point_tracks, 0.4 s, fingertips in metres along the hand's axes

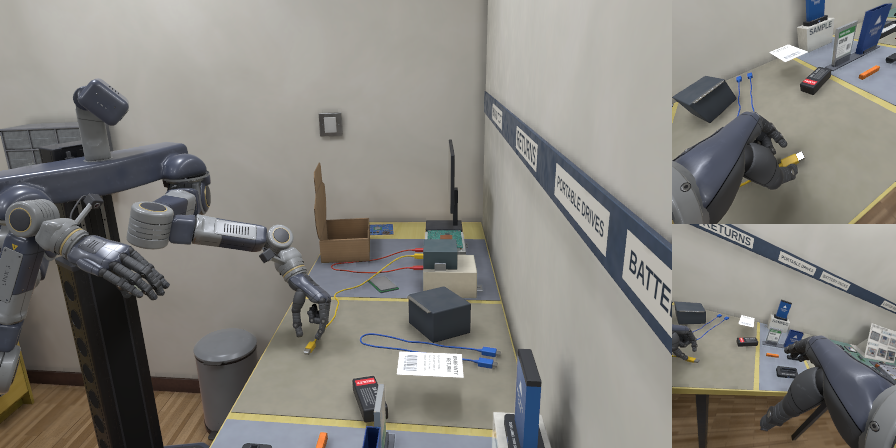R -361 122 1008, 48 79 38, 78 -19 -60, 96, tips 15 -12 123, 21 106 124, 4 106 125, -13 107 122, -28 104 102. L -63 254 1255, -9 99 -9, -93 -5 36, 17, tips 15 -25 125, 15 -70 125, 7 -43 74, -10 -40 66, -22 -39 59. Base. Camera 656, -6 -95 -30
0: (100.7, 238.1, 0.962)
1: (125.2, 291.5, 1.042)
2: (160.3, 284.2, 0.973)
3 thumb: (0.015, -0.012, 0.123)
4 index: (0.021, 0.106, 0.124)
5 middle: (0.004, 0.106, 0.125)
6 ring: (-0.013, 0.107, 0.122)
7 little: (-0.028, 0.104, 0.102)
10: (313.0, 280.1, 1.265)
11: (300.9, 330.6, 1.262)
12: (315.3, 332.6, 1.249)
13 thumb: (0.015, -0.025, 0.125)
14 index: (0.015, -0.070, 0.125)
15 middle: (0.007, -0.043, 0.074)
16 ring: (-0.010, -0.040, 0.066)
17 little: (-0.022, -0.039, 0.059)
base: (0.000, 0.000, 0.000)

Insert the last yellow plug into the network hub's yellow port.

0: (101.0, 238.1, 0.962)
1: (125.4, 291.5, 1.042)
2: (160.5, 284.2, 0.973)
10: (313.4, 280.5, 1.267)
11: (301.3, 331.0, 1.263)
12: (315.7, 333.0, 1.250)
